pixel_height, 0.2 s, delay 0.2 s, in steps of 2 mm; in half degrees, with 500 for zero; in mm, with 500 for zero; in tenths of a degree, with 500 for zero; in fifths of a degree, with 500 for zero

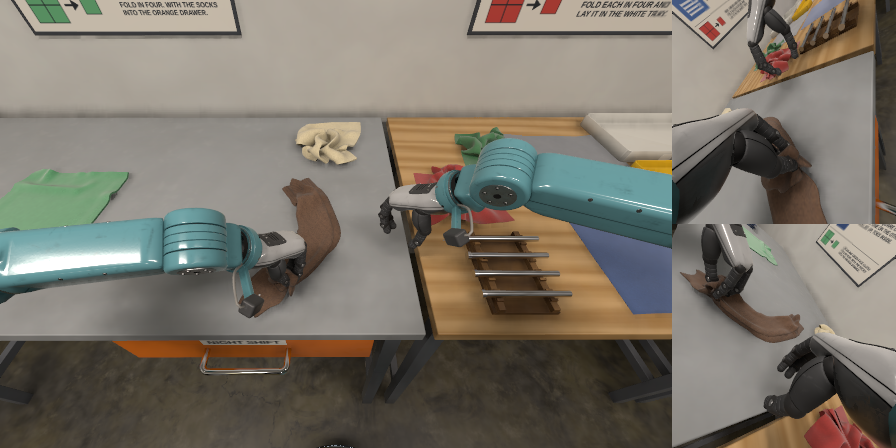R 124 424 347, 0 100 0, -70 0 71, 40, tips 15 19 124, 21 74 125, 4 74 125. L -84 461 275, 0 100 0, -64 0 -77, 0, tips 15 -39 125, 21 -53 126, 3 -49 126. Base. Head 0 49. Camera 1317, 0 75 66, 100 0 0

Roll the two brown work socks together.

R400233446500500500501t500501500i500500500m500500500 L276277427500479500500t505458477i497527485m503514492 B500500500
